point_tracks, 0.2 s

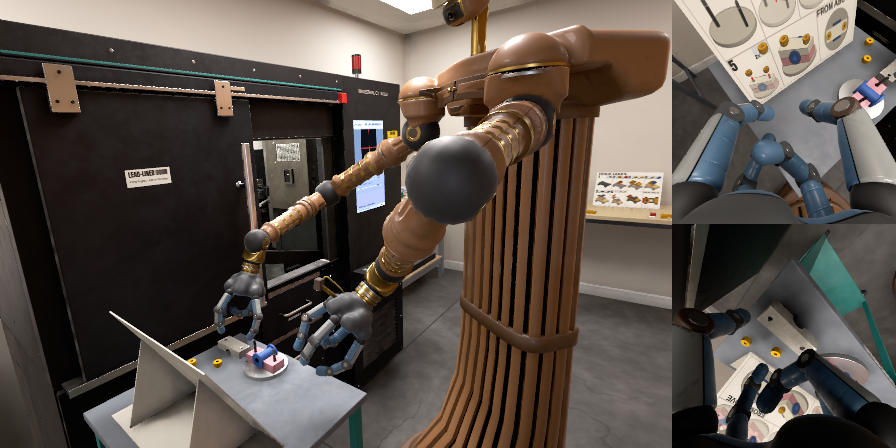R -320 331 1165, -22 97 -12, 77 9 -63, 129, tips 0 -74 179, -26 0 113, 0 75 179, -49 0 179. L -53 309 845, -65 76 2, -66 -58 47, 56, tips 0 44 182, 32 0 179, 0 -32 179, 26 0 113. Base. Camera 1492, -5 -97 -22
0: (243.8, 289.7, 1.180)
1: (221.0, 320.9, 1.212)
2: (249.1, 333.6, 1.118)
3: (0.000, -0.074, 0.179)
4: (-0.026, 0.000, 0.113)
5: (0.000, 0.075, 0.179)
6: (-0.049, 0.000, 0.179)
10: (346.1, 317.4, 0.843)
11: (301.9, 344.3, 0.863)
12: (322.9, 369.2, 0.827)
13: (0.000, 0.044, 0.182)
14: (0.032, 0.000, 0.179)
15: (0.000, -0.032, 0.179)
16: (0.026, 0.000, 0.113)
base: (0.000, 0.000, 0.000)

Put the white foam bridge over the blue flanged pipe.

0: (242.4, 296.7, 1.178)
1: (219.4, 327.6, 1.210)
2: (247.5, 341.1, 1.116)
6: (-0.050, 0.000, 0.179)
10: (345.8, 317.7, 0.843)
11: (301.6, 344.5, 0.863)
12: (322.6, 369.6, 0.827)
13: (0.000, 0.045, 0.182)
15: (-0.001, -0.033, 0.180)
16: (0.026, 0.000, 0.114)
base: (0.000, 0.000, -0.001)
